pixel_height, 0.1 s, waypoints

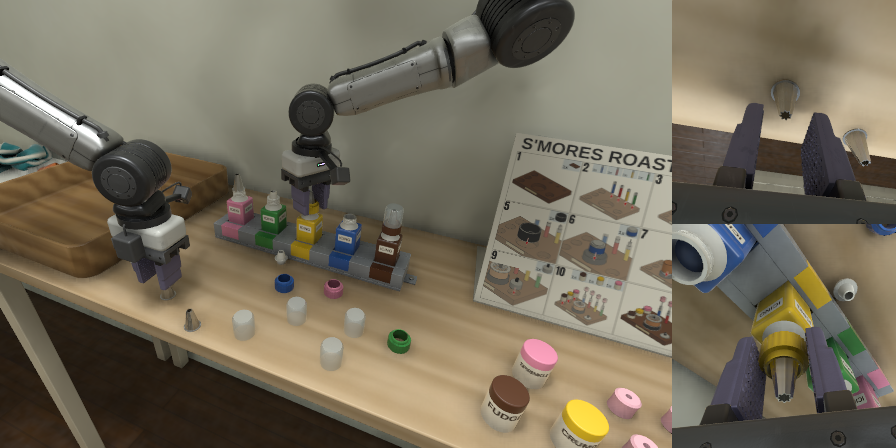R -30 310 597, 0 100 0, -75 0 -66, 33. L -260 371 444, 0 100 0, 94 0 -33, 32. Base. Camera 422, 3 51 86, 100 -6 0

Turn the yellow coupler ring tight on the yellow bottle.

R309202112500569500497 L158272052500500500500 B500500499
